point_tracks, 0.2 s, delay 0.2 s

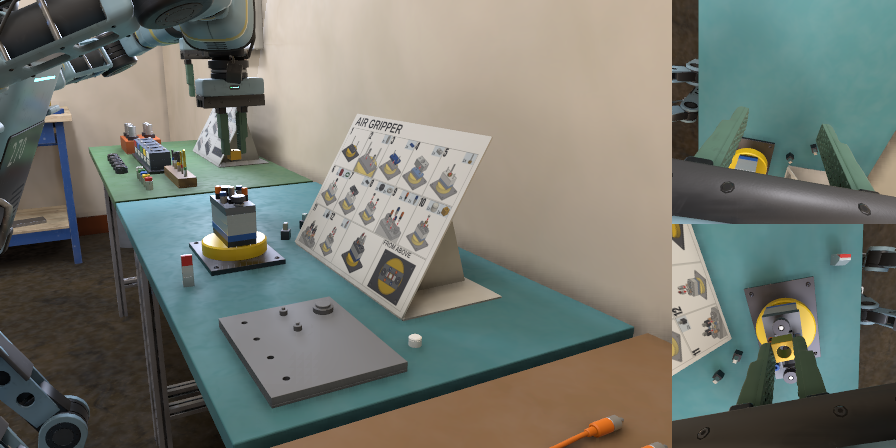R -185 -139 1048, 1 96 28, -87 15 -46, 19. L -303 -317 1381, 1 96 28, 90 -13 41, 68. Base. Camera 381, -1 -96 -28
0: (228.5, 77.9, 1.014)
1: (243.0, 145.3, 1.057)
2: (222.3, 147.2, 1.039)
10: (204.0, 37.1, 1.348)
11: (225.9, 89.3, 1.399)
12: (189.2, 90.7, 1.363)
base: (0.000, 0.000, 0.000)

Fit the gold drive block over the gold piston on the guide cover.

0: (223.5, 88.0, 1.070)
1: (232.8, 152.1, 1.109)
2: (222.5, 152.9, 1.101)
10: (204.0, 37.2, 1.348)
11: (225.8, 89.4, 1.399)
12: (189.2, 90.7, 1.363)
